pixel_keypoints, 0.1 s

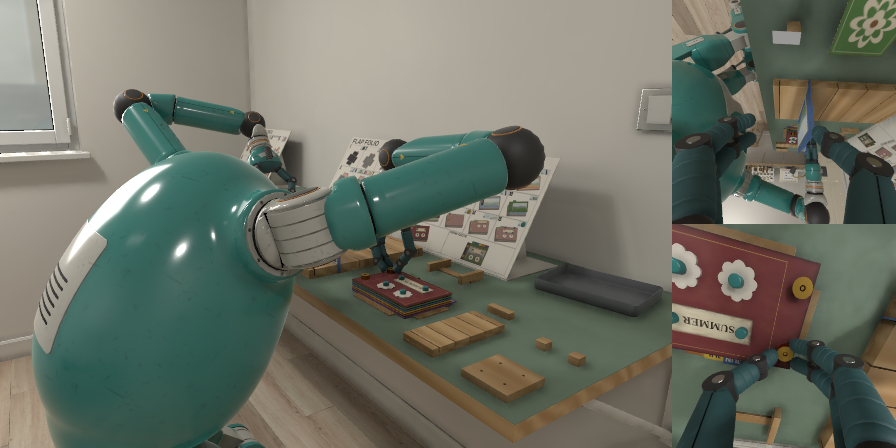R 122 89 1053, -1 97 25, -75 -17 64, 12, tips 0 -15 146, 12 14 146, -12 14 146. L -150 -65 1238, 33 88 -35, 85 -12 51, 62, tips 0 40 146, 12 -39 147, -12 -39 147. Base. Camera 378, 0 -97 -24

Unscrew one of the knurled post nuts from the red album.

R557479500560561502550557498i500495500m500495500 L428403500456459502425463498t500500500i500500500m500500500 B500500500
